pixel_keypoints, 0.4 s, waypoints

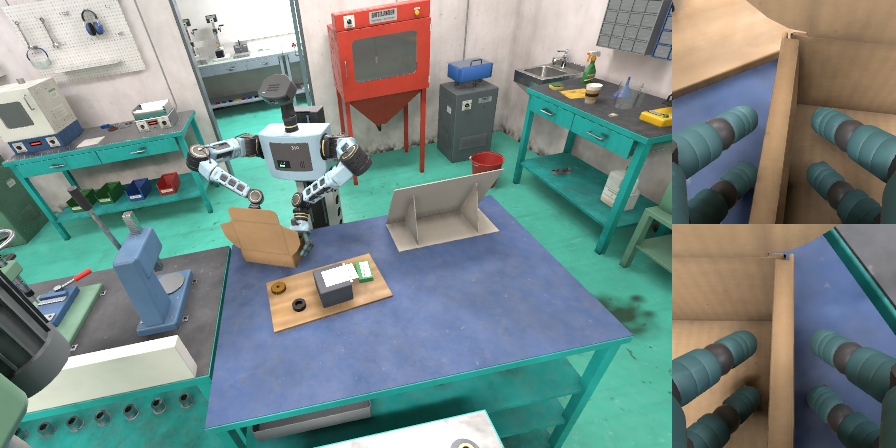R -369 102 1486, -10 99 -11, -95 -6 31, 28, tips 19 -22 130, 19 22 131, -19 22 131, -19 -23 131. L -153 119 1413, -5 97 -23, -97 0 24, 28, tips 18 22 130, 19 -22 131, -19 -23 131, -19 22 131. Base. Camera 936, -13 -80 -58

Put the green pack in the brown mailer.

R413470479415513476402511478t500500500i500500500m500500500r500500500 L464475476451519479472519472t500520501i500480501m500481501r500520501 B500500500
